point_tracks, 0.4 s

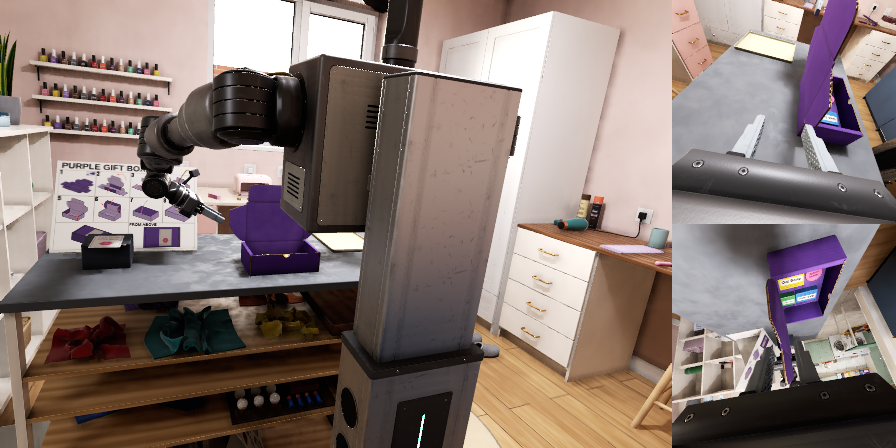R -71 -85 1336, -76 63 -17, 40 25 -88, 28. L -376 -21 1274, 74 48 48, 41 26 -88, 52. Base. Camera 1238, 9 -97 -23
0: (340.9, 176.0, 1.356)
1: (311.3, 196.4, 1.357)
2: (316.4, 199.1, 1.315)
10: (183.2, 197.5, 1.216)
11: (219.4, 219.3, 1.242)
12: (216.0, 213.8, 1.305)
base: (0.000, 0.000, 0.000)

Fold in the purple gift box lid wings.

0: (324.9, 188.6, 1.345)
1: (296.5, 210.1, 1.333)
2: (298.4, 211.5, 1.316)
10: (191.3, 198.9, 1.212)
11: (227.5, 220.6, 1.237)
12: (223.9, 215.4, 1.300)
